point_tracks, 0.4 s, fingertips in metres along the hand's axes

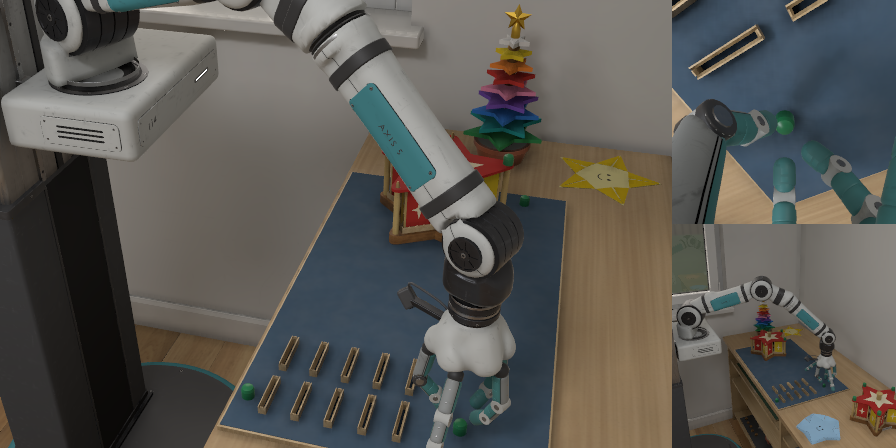R 158 227 1018, 0 84 55, 99 9 -12, 28, tips 0 -22 147, 112 -36 130, 13 18 147, -13 18 147, -111 -36 131. Base. Camera 1561, 0 -84 -54
0: (470.1, 330.5, 0.952)
1: (441.8, 401.5, 1.021)
2: (480.3, 405.8, 1.015)
3 thumb: (0.000, -0.022, 0.147)
4 index: (0.112, -0.036, 0.130)
5 middle: (0.013, 0.018, 0.147)
6 ring: (-0.013, 0.018, 0.147)
7 little: (-0.111, -0.036, 0.131)
base: (0.000, 0.000, 0.000)

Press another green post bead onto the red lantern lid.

0: (468.8, 346.4, 0.967)
1: (441.0, 415.4, 1.035)
2: (478.9, 419.7, 1.029)
4 index: (0.113, -0.037, 0.129)
7 little: (-0.113, -0.036, 0.129)
